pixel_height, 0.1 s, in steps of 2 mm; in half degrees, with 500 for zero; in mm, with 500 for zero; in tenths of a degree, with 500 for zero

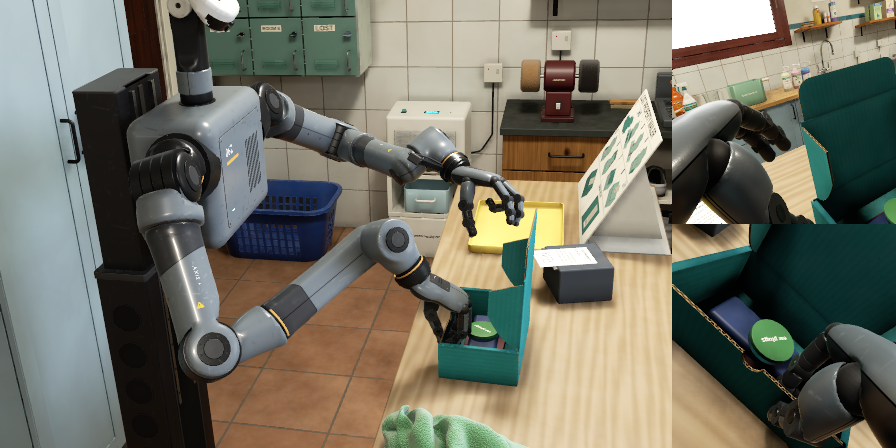R 154 800 1336, -3 100 1, 99 3 -14, 0, tips 17 39 123, 24 53 125, 6 51 123, -13 48 120. L 264 666 1522, 11 80 -60, -83 41 39, 68, tips 17 -5 123, 27 -89 125, 6 -90 124, -13 -40 67. Base. Camera 1688, -2 39 92, 100 5 0

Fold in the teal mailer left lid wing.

R445344435500500503500t505533483i498479490m500492496r500496498 L499223512485507495501t500501500i500500500m500501500r500500500 B500500500
